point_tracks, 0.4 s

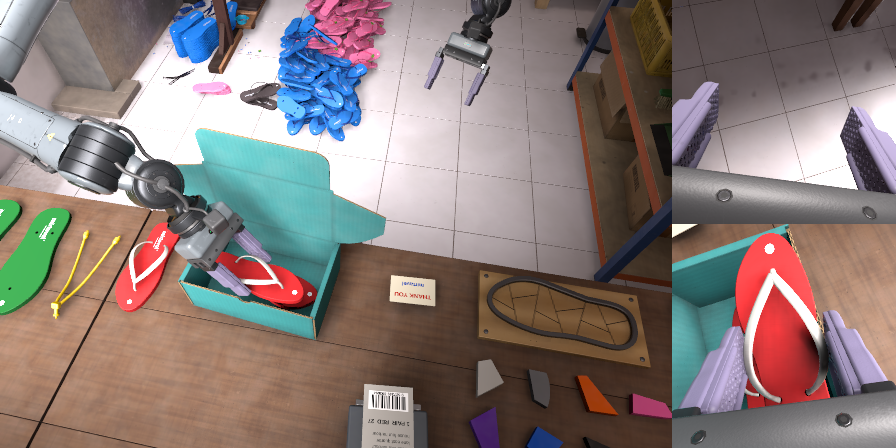R -140 80 748, 58 66 48, -42 75 -52, 58. L 267 -312 1067, -36 87 34, -82 -47 33, 94. Base. Camera 804, 0 -56 -83
0: (197.8, 223.8, 0.691)
1: (262.3, 252.9, 0.768)
2: (238.0, 290.7, 0.728)
10: (471.4, 40.1, 1.027)
11: (426.5, 82.3, 1.086)
12: (470.0, 100.3, 1.049)
base: (0.000, 0.000, 0.000)

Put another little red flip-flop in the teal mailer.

0: (203.9, 212.6, 0.703)
1: (266.6, 236.4, 0.787)
2: (250.3, 272.9, 0.747)
10: (471.6, 40.1, 1.027)
11: (426.7, 82.3, 1.086)
12: (470.2, 100.3, 1.049)
